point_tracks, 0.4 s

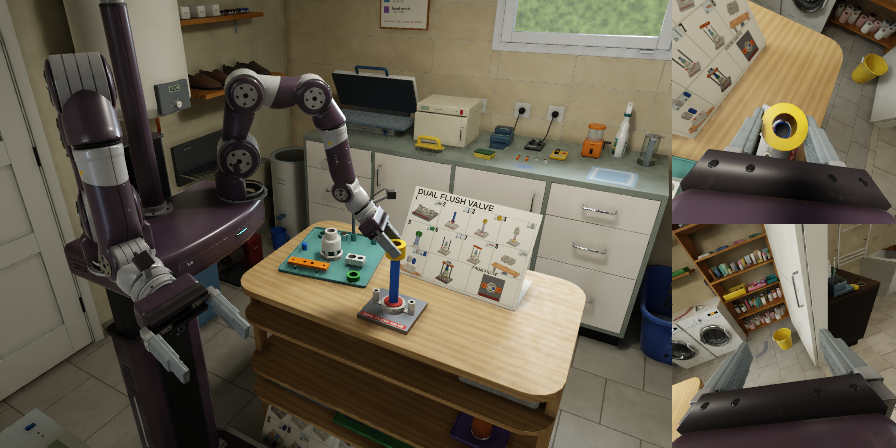R -174 177 692, 73 54 -41, -66 43 -61, 94. L 172 67 1381, 65 74 18, -26 44 -86, 55. Base. Camera 1746, -1 -89 -45
0: (162.4, 296.3, 0.741)
1: (243.5, 325.1, 0.727)
2: (177.7, 372.6, 0.657)
10: (368.5, 215.2, 1.359)
11: (393.7, 253.1, 1.349)
12: (397.8, 240.3, 1.412)
base: (0.000, 0.000, 0.000)

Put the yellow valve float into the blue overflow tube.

0: (162.5, 296.2, 0.741)
1: (243.6, 325.0, 0.727)
2: (177.8, 372.4, 0.658)
10: (368.0, 218.4, 1.361)
11: (393.5, 255.4, 1.355)
12: (397.1, 244.3, 1.410)
